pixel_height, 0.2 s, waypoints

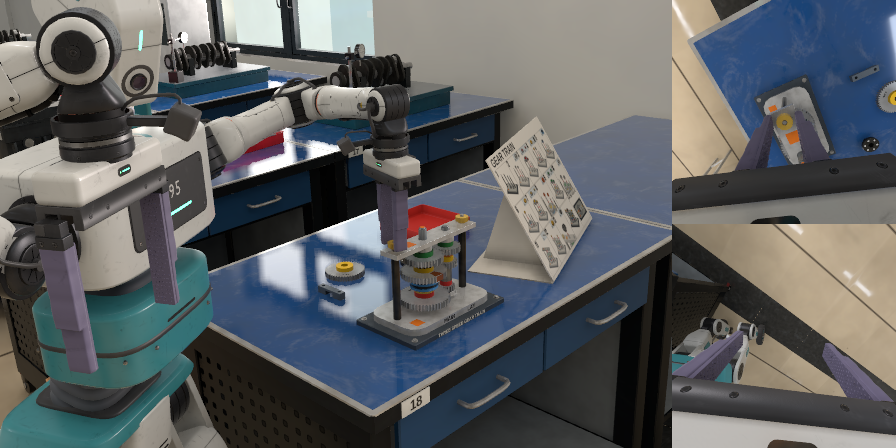R -220 333 675, 0 100 0, -34 0 -94, 128. L 75 541 1375, 0 100 0, -45 0 89, 36. Base. Camera 731, -2 34 94, 100 6 0

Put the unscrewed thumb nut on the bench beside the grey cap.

L393240189500521500478 B500500500
